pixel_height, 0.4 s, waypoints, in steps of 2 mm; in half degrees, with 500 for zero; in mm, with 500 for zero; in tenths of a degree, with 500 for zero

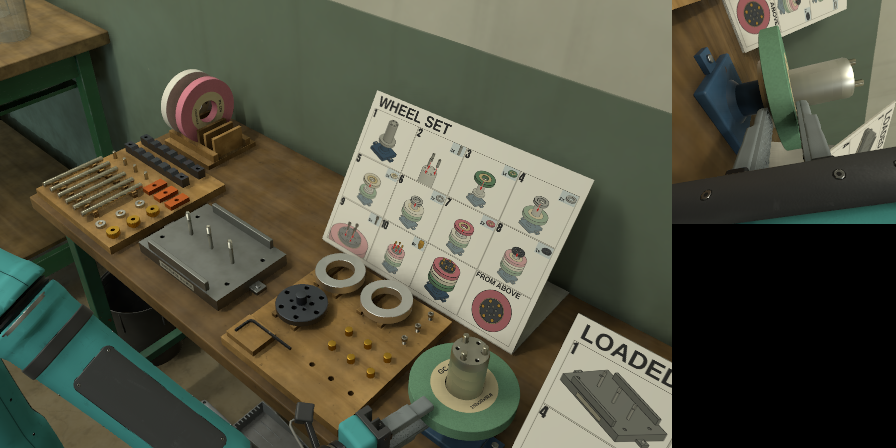R 112 745 526, 81 0 58, 0 -100 0, 25. Base. Camera 1644, 0 62 78, 100 0 0

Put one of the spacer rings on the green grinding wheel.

R404399466489499517500 B500500500
